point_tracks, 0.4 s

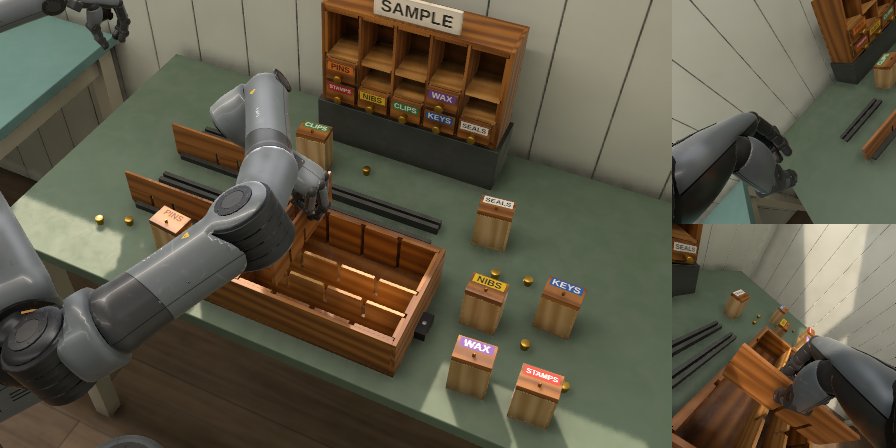R -46 -28 1357, 7 71 70, 90 25 -35, 1, tips 16 37 123, 24 54 125, 6 54 124, -13 42 57. L -468 -388 1587, 0 68 73, -64 57 -52, 20, tips 17 -29 124, 25 -65 125, 6 -65 124, -13 -40 66. Base. Camera 1164, 0 -68 -73
0: (302.1, 155.4, 1.273)
1: (303.8, 205.7, 1.361)
2: (314.3, 208.6, 1.353)
3: (0.016, 0.037, 0.123)
4: (0.024, 0.054, 0.125)
5: (0.006, 0.054, 0.124)
6: (-0.013, 0.042, 0.057)
10: (97.2, -14.9, 1.499)
11: (103.0, 41.6, 1.577)
12: (118.2, 33.2, 1.598)
13: (0.017, -0.029, 0.124)
14: (0.025, -0.065, 0.125)
15: (0.006, -0.065, 0.124)
16: (-0.013, -0.040, 0.066)
base: (0.000, 0.000, 0.000)

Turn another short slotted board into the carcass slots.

0: (301.0, 161.9, 1.293)
1: (302.5, 212.8, 1.378)
2: (312.2, 215.5, 1.370)
3: (0.018, 0.051, 0.118)
4: (0.023, 0.046, 0.122)
5: (0.006, 0.048, 0.121)
10: (97.3, -14.8, 1.500)
11: (103.0, 41.7, 1.577)
12: (118.3, 33.2, 1.598)
13: (0.017, -0.028, 0.124)
14: (0.025, -0.066, 0.125)
16: (-0.013, -0.041, 0.066)
